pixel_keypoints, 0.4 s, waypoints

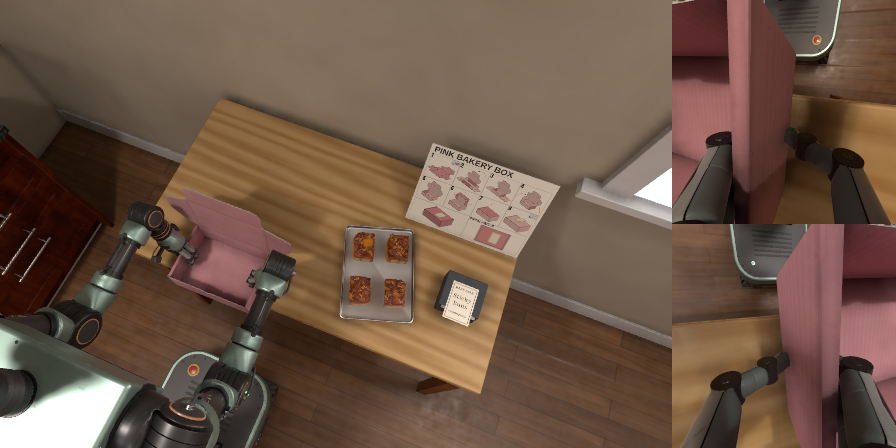R -217 191 1409, -30 35 89, -88 -46 -12, 3, tips 0 -1 140, 12 19 145, -12 19 145. L -458 104 1442, 21 54 82, -91 -20 37, 3, tips 0 7 141, 12 -12 146, -12 -12 146. Base. Camera 2208, 1 -37 -93

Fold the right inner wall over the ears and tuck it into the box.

R434579500429594499425591500t500518489i500487495m500487495 L332519500350548498353550501t500481490i500518491m500518491 B500500500
